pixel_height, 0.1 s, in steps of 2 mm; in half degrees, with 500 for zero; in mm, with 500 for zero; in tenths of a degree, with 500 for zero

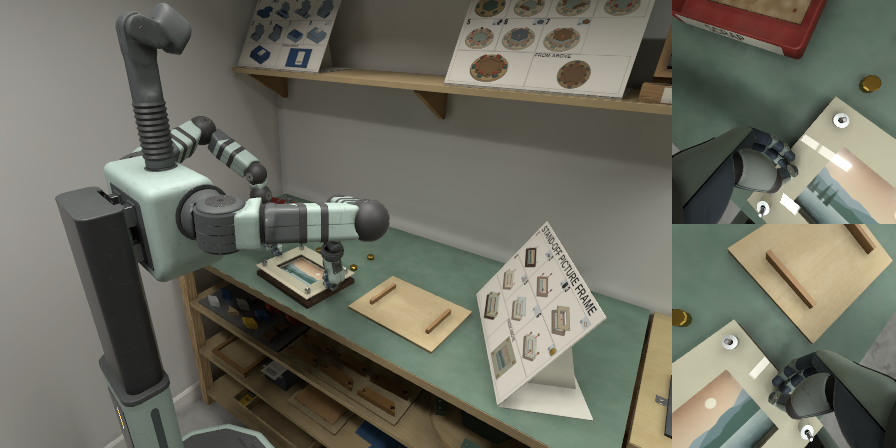R -34 699 1068, -47 70 54, 50 71 -49, 4, tips 12 34 104, 20 53 105, 3 48 105, -8 36 47. L -193 696 1235, 51 71 -49, 48 -71 -52, 3, tips 13 -38 103, 20 -55 105, 6 -52 105, -9 -37 47. Base. Camera 1617, 0 43 90, 100 1 0

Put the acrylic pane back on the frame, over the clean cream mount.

R325279458499500499496t502515494i499494498m501490494r500500500 L279250461500500500497t501487494i499506498m499510495r500500500 B500500500
